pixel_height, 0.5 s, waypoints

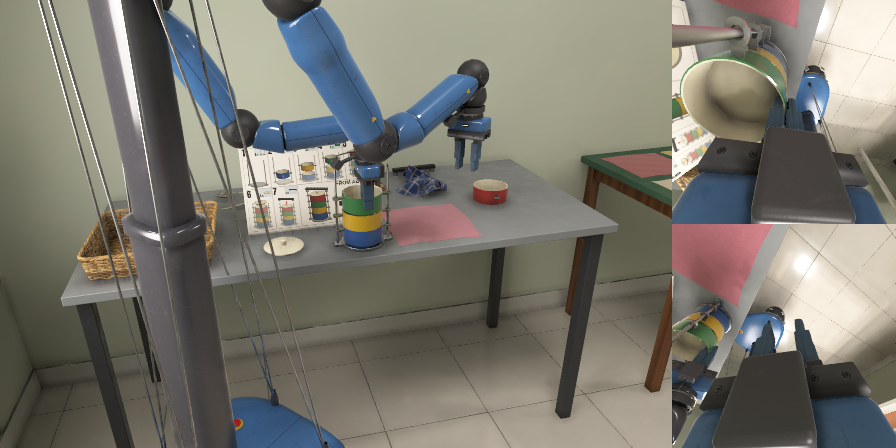R 318 448 1315, 0 100 0, 81 0 -58, 30. L 63 572 1372, 0 100 1, 22 1 -98, 6. Base. Camera 715, -2 42 91, 100 4 0

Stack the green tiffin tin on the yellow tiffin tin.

R466163267 L367205137500500500524 B500500500
